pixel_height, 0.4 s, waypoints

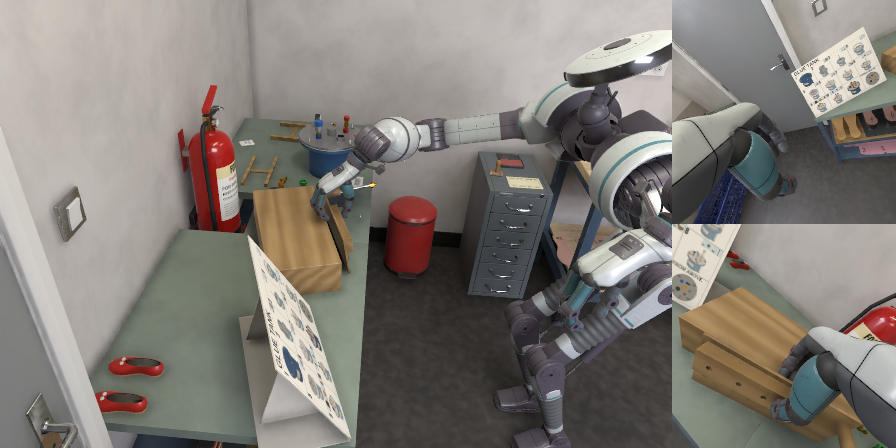R 17 887 1368, 0 100 0, -98 0 -21, 38, tips 21 25 153, 29 82 153, 6 85 154. L 448 623 669, 0 100 0, 94 0 33, 40, tips 21 -27 153, 30 -88 155, 6 -88 154. Base. Camera 1006, 2 56 83, 100 -3 0

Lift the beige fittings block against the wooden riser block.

R329213118500500500509t500497500i501512502m500507501 L586311383500500500501t500500500i500500500 B500500500
